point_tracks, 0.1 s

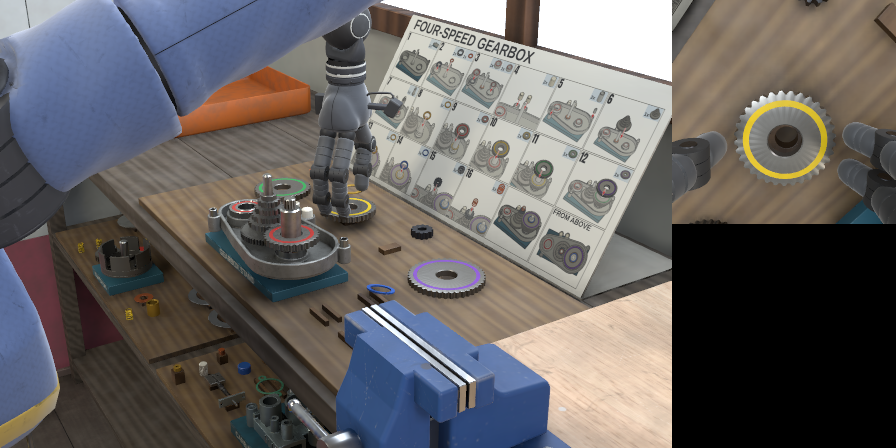R 19 -51 1453, 2 92 40, -40 38 -84, 87, tips 0 -55 176, 15 54 178, -15 54 178. Base. Camera 597, -2 -92 -40
0: (345.9, 116.4, 1.405)
1: (360.2, 178.7, 1.498)
2: (333.8, 202.5, 1.409)
3: (0.000, -0.055, 0.176)
4: (0.015, 0.054, 0.178)
5: (-0.015, 0.054, 0.178)
base: (0.000, 0.000, 0.000)

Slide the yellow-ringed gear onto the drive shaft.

0: (346.2, 122.8, 1.410)
1: (360.4, 184.5, 1.502)
2: (334.1, 208.5, 1.413)
3: (0.000, -0.055, 0.177)
